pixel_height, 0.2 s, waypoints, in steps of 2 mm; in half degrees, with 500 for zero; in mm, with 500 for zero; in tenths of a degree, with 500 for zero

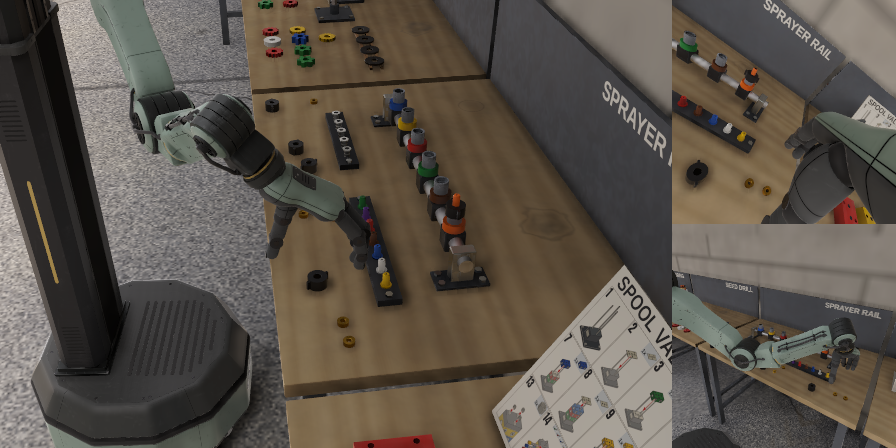R -36 718 948, 0 100 0, 100 0 3, 115, tips 19 -13 148, 26 125 149, 5 117 150, -16 122 146. Base. Camera 1685, 0 58 82, 100 1 0

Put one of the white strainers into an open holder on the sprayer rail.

R315248483500500500469i494500499m502438453r502426457 B500500500
